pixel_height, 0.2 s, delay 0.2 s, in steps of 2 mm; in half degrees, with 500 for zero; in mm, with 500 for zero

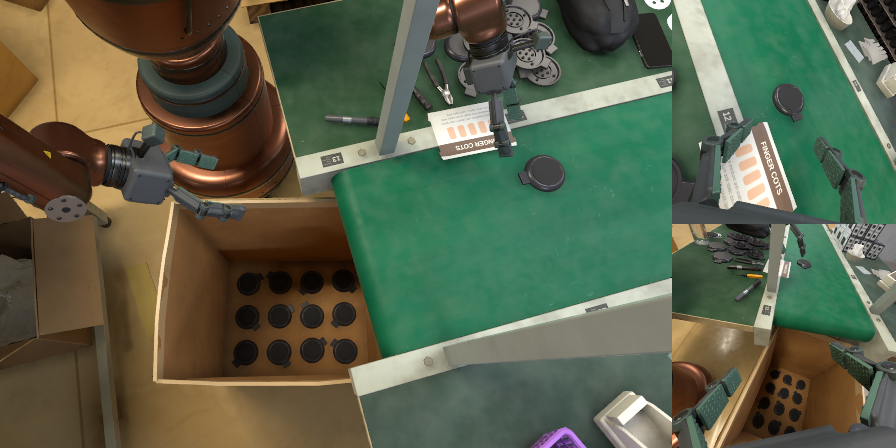R -181 742 317, 73 67 12, 47 -37 -80, 138. L 361 778 457, 45 78 -43, -38 -27 -89, 104. Camera 1593, 2 95 32, 100 -2 0

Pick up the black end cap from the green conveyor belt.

R241184432483490503500 L541156397513534466500
